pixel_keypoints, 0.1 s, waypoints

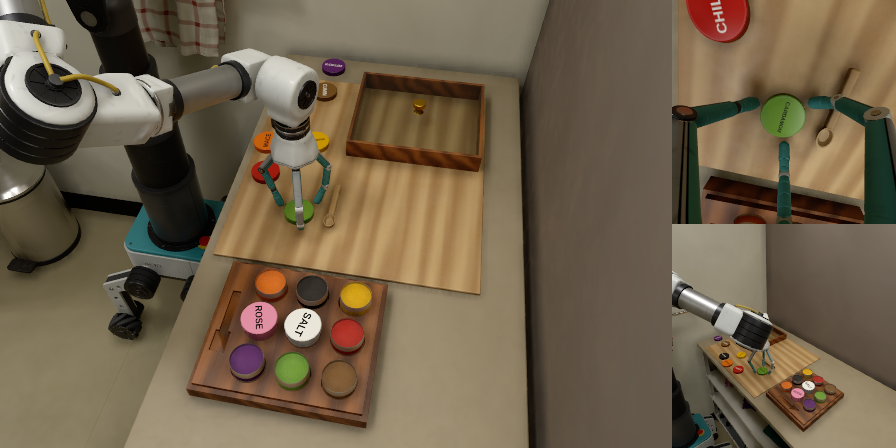R -72 -31 1117, 0 63 77, 91 32 -27, 70, tips 0 -41 199, 36 21 200, -36 21 200. Base. Camera 870, -1 -63 -78

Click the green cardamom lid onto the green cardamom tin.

R459414505444469504482488505t500500500i500500500m500500500 B500501500
